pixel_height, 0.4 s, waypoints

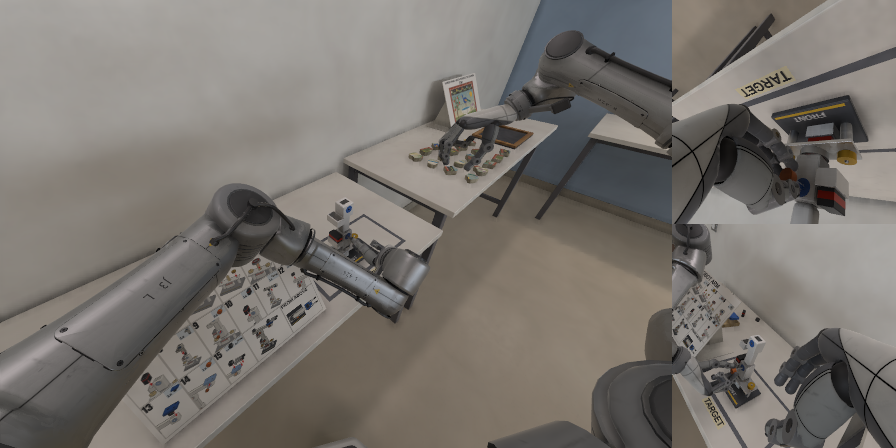R 305 283 557, -23 96 -14, -93 -18 31, 38, tips 14 23 134, 25 78 135, 7 77 136, -11 43 72. L 61 518 502, -63 5 78, -47 -82 -33, 9, tips 16 -38 134, 26 -63 136, 6 -63 136, -11 -47 60. Base. Camera 634, 0 66 75, 100 0 0

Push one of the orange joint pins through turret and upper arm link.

R457161351500500500499t500500500m500501500r500500499 L352239117500500500491t500500500i500500500m500500500r500501500 B500500500
